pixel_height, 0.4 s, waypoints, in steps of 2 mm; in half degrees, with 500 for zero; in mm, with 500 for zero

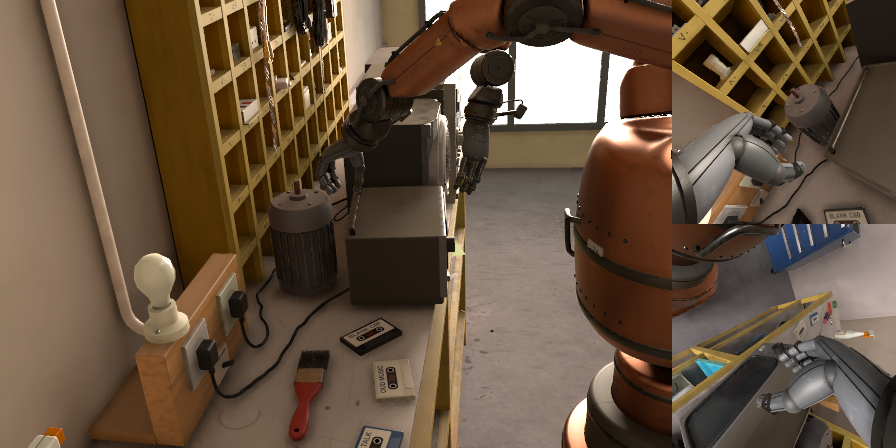R 218 521 1285, -29 92 27, -14 24 -96, 54, tips 12 7 105, 18 73 106, 3 73 105, -10 74 102. L -22 467 1163, 5 99 14, 86 3 -51, 30, tips 12 -18 104, 18 -61 105, 3 -61 106, -10 -61 102. Camera 1558, -4 42 91, 100 9 0

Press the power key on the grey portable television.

R474210486504464537499t500500500i500500500m500500500r500500500 L341212517505515500500t500500500i500500500r500500500
